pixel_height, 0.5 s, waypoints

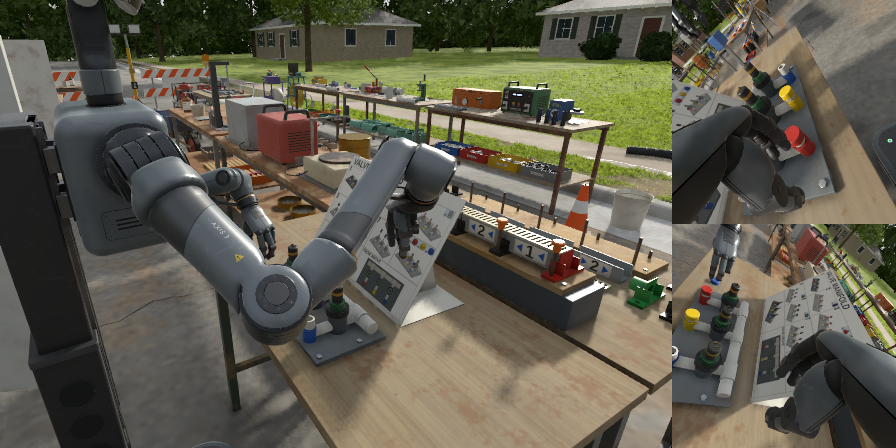R 133 388 798, -1 100 0, -12 0 99, 37, tips 16 20 123, 26 74 124, 6 74 125, -13 40 66. L -230 556 1098, 0 100 0, -71 0 70, 47, tips 17 -15 124, 26 -79 125, 6 -79 124, -13 -40 66. Base. Camera 665, 0 39 92, 100 0 0

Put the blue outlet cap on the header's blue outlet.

R399245277500500500501t499500500i500500501m500500500r500500500 L250252069500539500501t500500500i500500500m500500500r500500500
